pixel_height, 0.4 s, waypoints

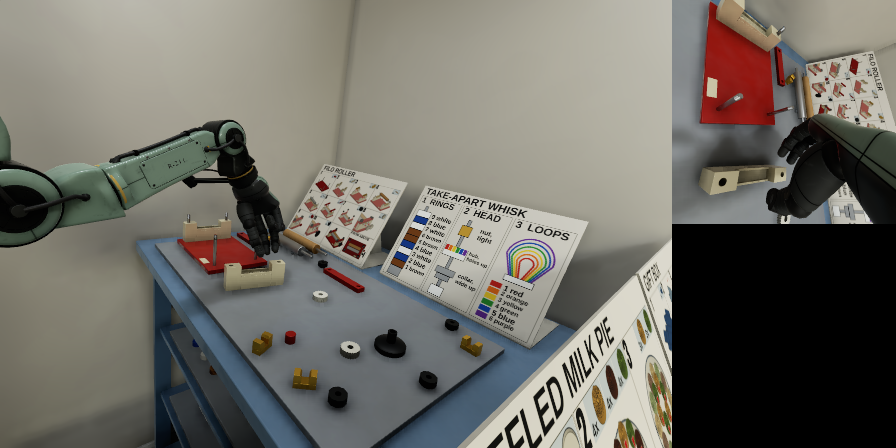R -134 268 742, 38 89 -26, 16 22 96, 51, tips 19 22 149, 30 93 150, 8 92 150, -13 48 79. Base. Camera 370, 3 25 97, 99 -13 0

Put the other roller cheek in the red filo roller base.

R258249099510456534489t500503500i500494500m500494500r500500500 B500500500
